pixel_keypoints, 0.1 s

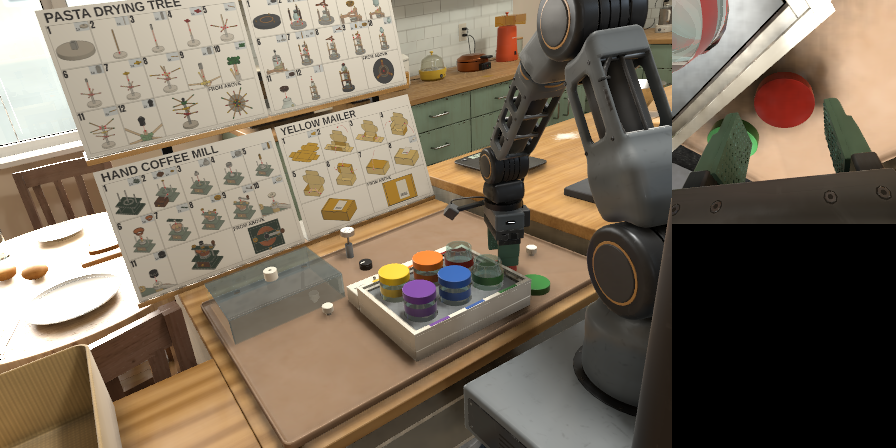R 341 56 982, 13 91 40, 4 -41 91, 64. Base. Camera 552, -13 -90 -41

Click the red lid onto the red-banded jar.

R665459501670555501659527501
